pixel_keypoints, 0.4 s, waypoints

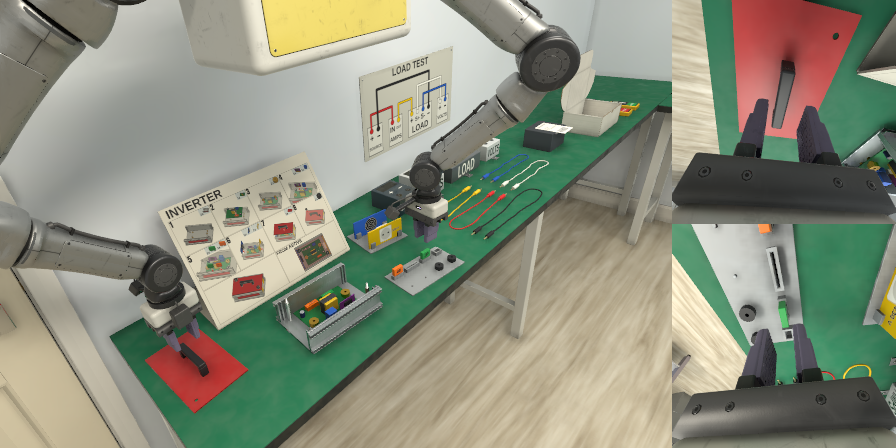R 228 24 1091, 10 85 52, -60 -36 71, 22. L -312 228 874, 10 85 51, 67 -44 59, 34. Base. Camera 694, -10 -85 -52

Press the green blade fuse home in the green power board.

R589454503594521503582512503 L329598499
